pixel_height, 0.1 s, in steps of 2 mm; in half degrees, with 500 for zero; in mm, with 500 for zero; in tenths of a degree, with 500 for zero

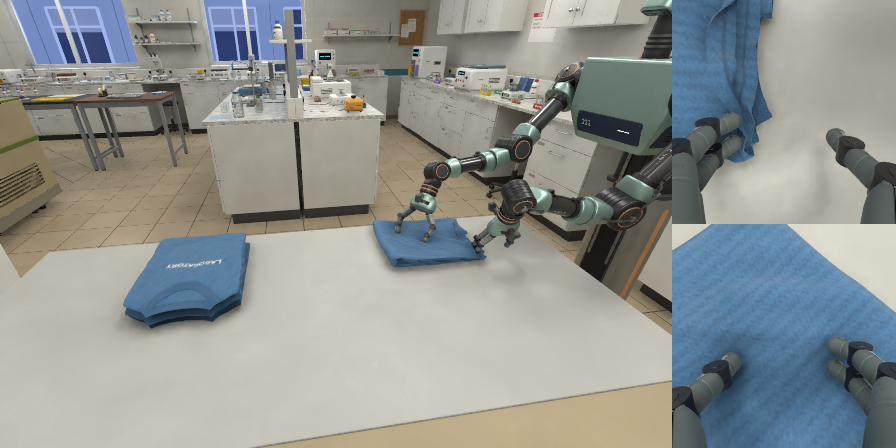R 258 587 990, -38 82 -43, -81 -7 58, 80, tips 0 -49 145, 12 48 147, -12 48 146. L 497 574 885, 8 92 39, 99 -13 10, 80, tips 0 49 145, 12 -48 147, -12 -48 147. Base. Camera 1412, -1 48 88, 100 1 0

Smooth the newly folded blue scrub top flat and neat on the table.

R410234410501500500498t500503500i500500500m500500500 L492247416500499501499t500501500i500500500m500500500 B500500500
